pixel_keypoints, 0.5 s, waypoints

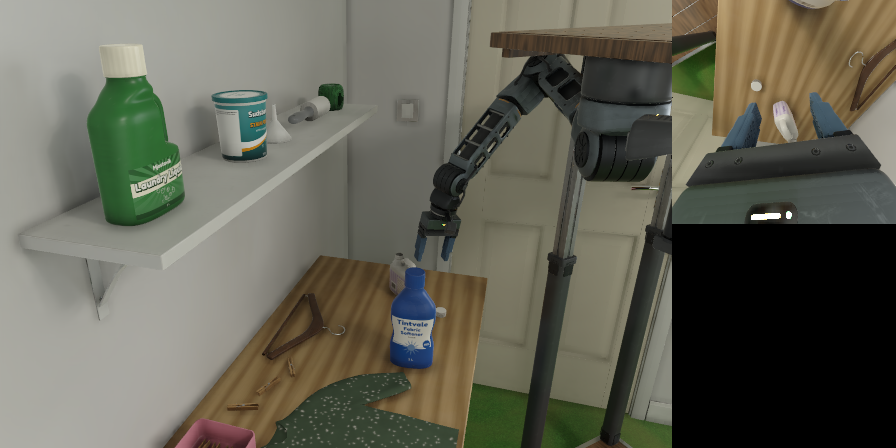R 261 85 1441, -13 88 46, -96 -1 -27, 69. Camera 873, -2 -92 -39

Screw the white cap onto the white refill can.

R608522567615574564594583556
